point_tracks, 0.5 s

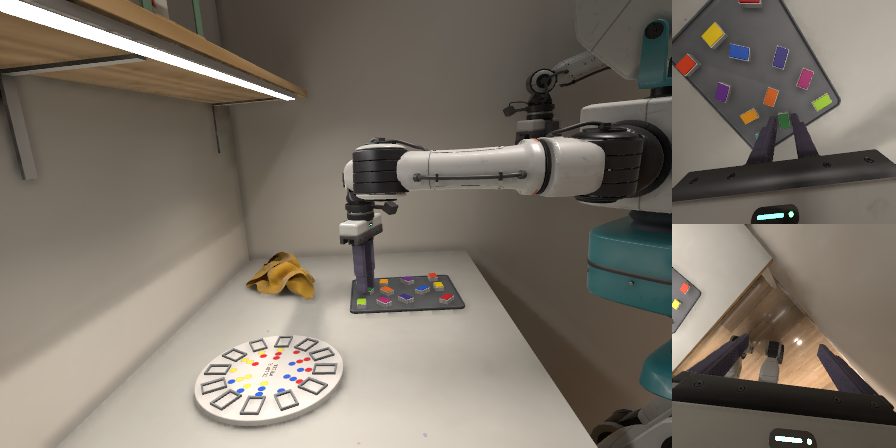R 547 -113 1106, 8 97 21, 85 -18 49, 128. L 73 148 988, 9 97 21, -52 22 -82, 28. Camera 1165, -8 -97 -21
0: (538.2, 136.1, 1.080)
1: (519.9, 184.8, 1.069)
2: (553.1, 177.9, 1.142)
10: (361.4, 236.0, 0.963)
11: (360.4, 287.4, 0.968)
12: (369.5, 280.6, 1.008)

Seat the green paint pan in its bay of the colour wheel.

10: (361.9, 237.7, 0.963)
11: (361.9, 288.0, 0.975)
12: (368.3, 283.1, 1.003)
